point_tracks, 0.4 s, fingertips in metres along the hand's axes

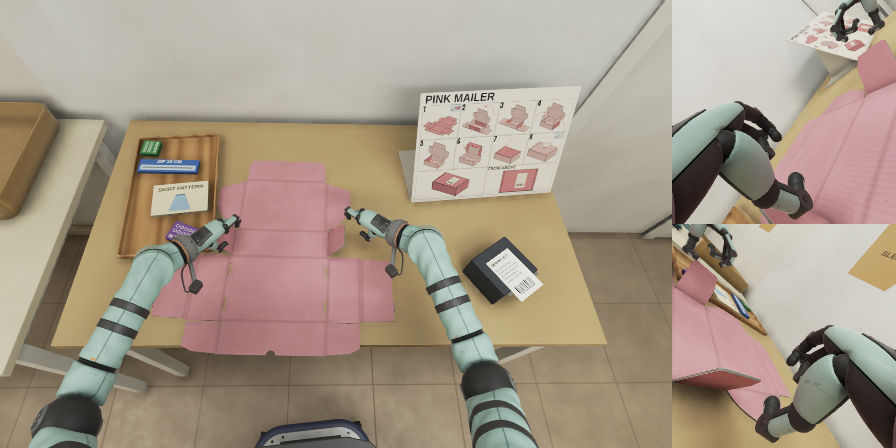R 44 4 924, -44 12 89, -64 -74 -22, 25, tips 13 13 91, 14 66 91, 5 36 62. L -248 25 902, 31 7 95, -55 82 12, 26, tips 13 -13 91, 14 -66 92, 5 -37 63. Base. Camera 897, 4 -49 -87
0: (379.6, 218.3, 0.817)
1: (358.7, 231.4, 0.928)
2: (347.3, 217.9, 0.919)
3 thumb: (0.013, 0.013, 0.091)
4 index: (0.014, 0.066, 0.091)
5 middle: (0.005, 0.036, 0.062)
10: (199.4, 231.0, 0.788)
11: (227.0, 241.2, 0.904)
12: (236.9, 225.5, 0.899)
13 thumb: (0.013, -0.013, 0.091)
14 index: (0.014, -0.066, 0.092)
15 middle: (0.005, -0.037, 0.063)
base: (0.000, 0.000, 0.000)

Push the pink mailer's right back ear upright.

0: (379.8, 214.7, 0.818)
1: (361.0, 230.1, 0.930)
2: (349.0, 216.6, 0.922)
4 index: (0.013, 0.065, 0.091)
5 middle: (0.005, 0.036, 0.063)
10: (220.7, 238.2, 0.774)
11: (238.5, 256.5, 0.890)
12: (259.3, 234.8, 0.886)
13 thumb: (0.013, 0.007, 0.104)
14 index: (0.013, -0.084, 0.106)
